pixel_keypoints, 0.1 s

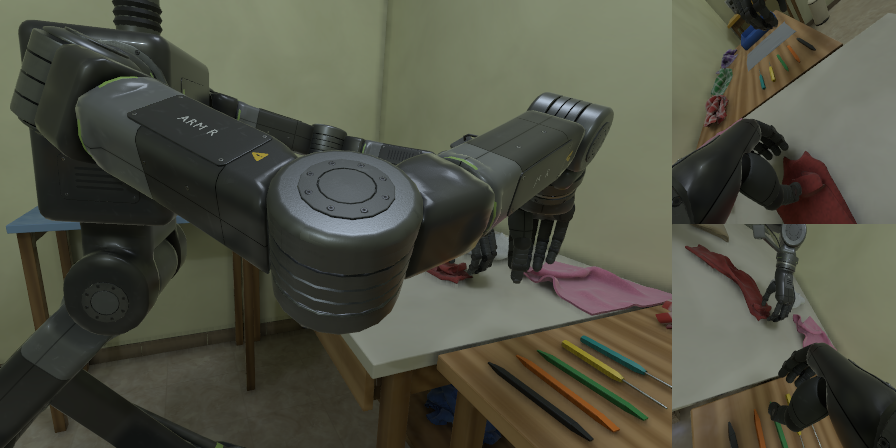R 265 63 556, -4 96 26, 42 -22 88, 37, tips 15 21 124, 21 73 125, 4 73 125, -12 73 122, -28 75 109. L 283 88 852, -5 96 29, -45 -28 85, 49, tips 15 -15 124, 21 -79 125, 4 -79 125, -12 -79 122, -27 -81 109. Base. Camera 1139, 4 -96 -26

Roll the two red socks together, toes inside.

R693442501679573497679553504t500500500i500500500m500499500r500499500l500500500 L633481501613549504637567497t500500500i500500500m500500500r500500500l500500500 B500500500
